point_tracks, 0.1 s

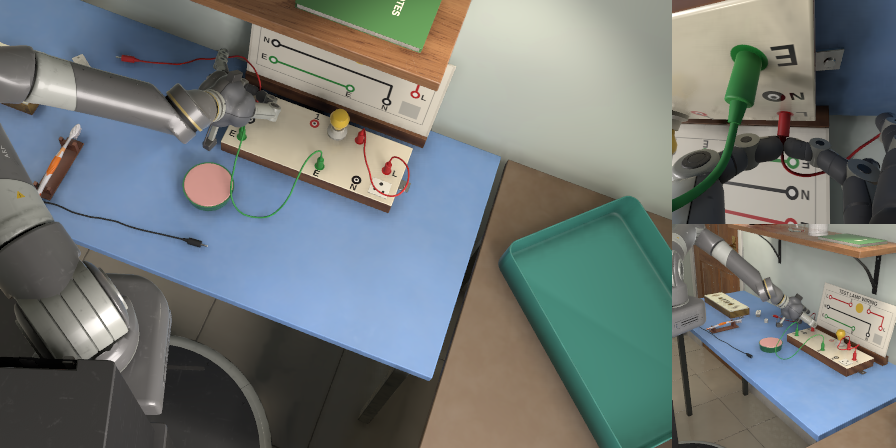R -158 -269 1586, 40 -28 87, -82 -54 20, 0, tips 0 -14 158, 30 108 169, 0 10 160, -30 106 171. Base. Camera 1410, 11 -41 -90
0: (227.4, 100.0, 1.482)
1: (261.8, 94.2, 1.584)
2: (253.9, 89.2, 1.588)
3: (0.000, -0.014, 0.158)
4: (0.030, 0.108, 0.169)
5: (0.000, 0.010, 0.160)
6: (-0.030, 0.106, 0.171)
base: (0.000, 0.000, 0.000)

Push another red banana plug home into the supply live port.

0: (228.0, 99.3, 1.483)
1: (262.3, 93.4, 1.585)
2: (254.5, 88.4, 1.589)
3: (0.000, -0.015, 0.158)
4: (0.030, 0.109, 0.169)
5: (0.000, 0.011, 0.160)
6: (-0.030, 0.108, 0.170)
